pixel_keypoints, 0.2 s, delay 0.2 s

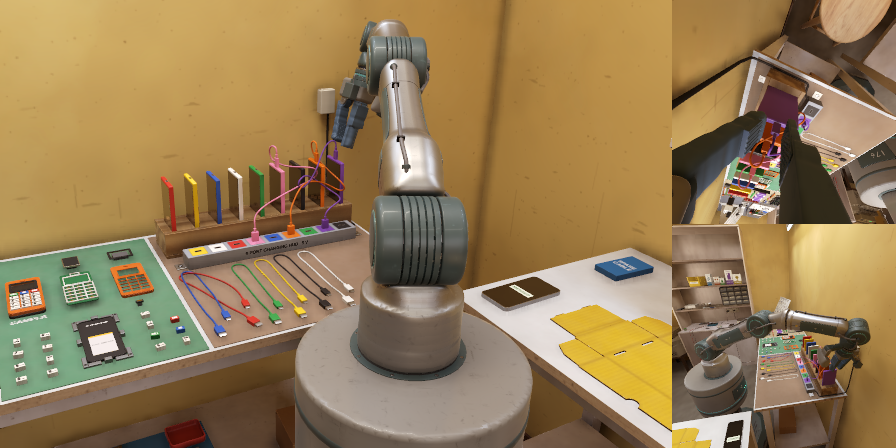R 25 -197 1550, -30 94 16, 58 31 -76, 24. Base. Camera 622, 3 -92 -39

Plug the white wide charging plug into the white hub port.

R526292493505362492516367491 B500500500
